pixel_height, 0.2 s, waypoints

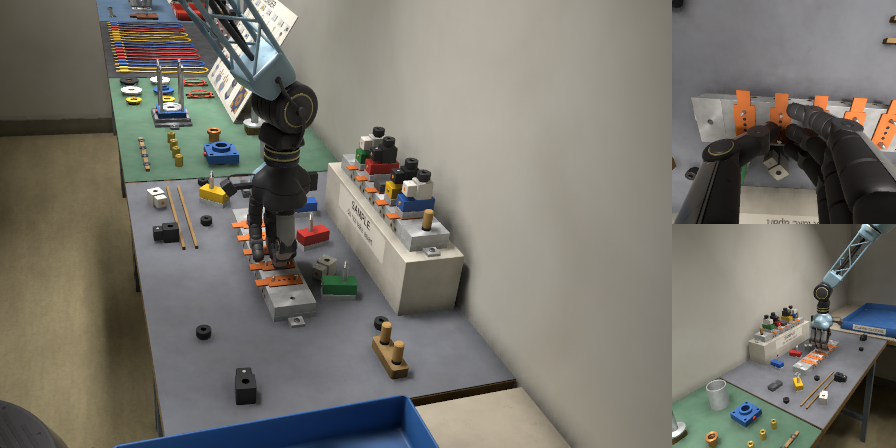R -51 626 1044, 0 100 -1, -33 1 94, 7, tips 0 -18 176, 30 12 178, 0 12 178, -30 11 178. Camera 681, 4 47 88, 100 -9 0

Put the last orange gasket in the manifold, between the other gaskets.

R276251055500500500493t500507497i500497499m500498499r500497499
